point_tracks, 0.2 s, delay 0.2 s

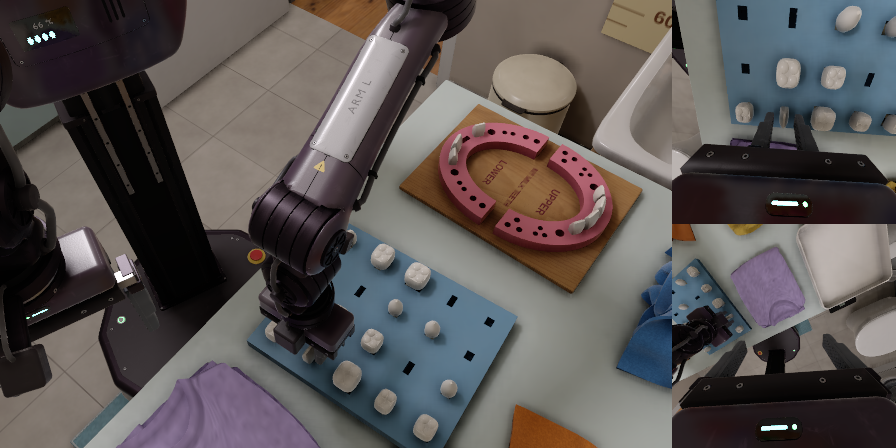R -220 106 536, 2 57 82, -87 41 -27, 110. L -35 164 830, 1 57 82, 82 46 -33, 29. Base. Camera 831, -1 -57 -82
0: (19.7, 276.7, 0.438)
1: (151.7, 312.3, 0.554)
2: (3.9, 382.4, 0.519)
10: (304.5, 304.2, 0.731)
11: (323.8, 355.2, 0.822)
12: (294.1, 335.9, 0.838)
base: (0.000, 0.000, 0.000)

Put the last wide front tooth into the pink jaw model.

0: (19.1, 276.4, 0.438)
1: (151.2, 312.1, 0.554)
2: (3.3, 382.1, 0.519)
10: (305.3, 310.4, 0.744)
11: (324.3, 360.0, 0.835)
12: (295.1, 340.9, 0.851)
